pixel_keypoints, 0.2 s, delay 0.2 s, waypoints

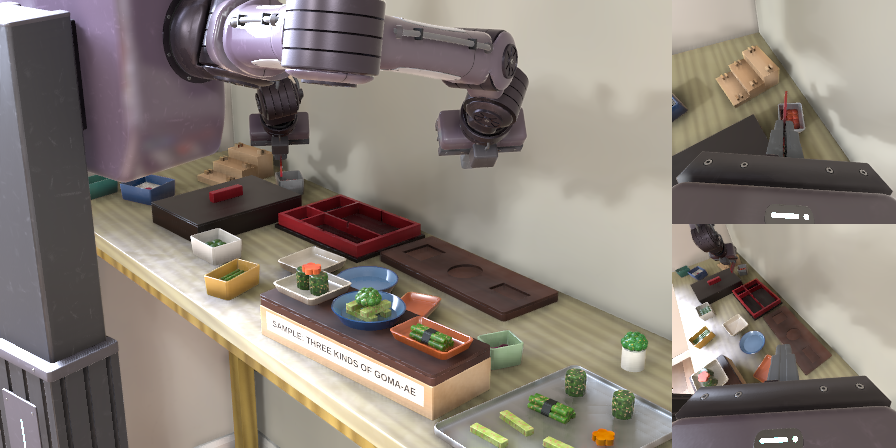R 187 -91 1521, -4 33 94, 100 -6 7, 0. L -109 -140 2128, -2 41 91, 100 -4 4, 2. Base. Camera 733, -3 -93 -36

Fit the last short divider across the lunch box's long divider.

R644350500622402501639401501 L453361473471405472462405474 B500501500
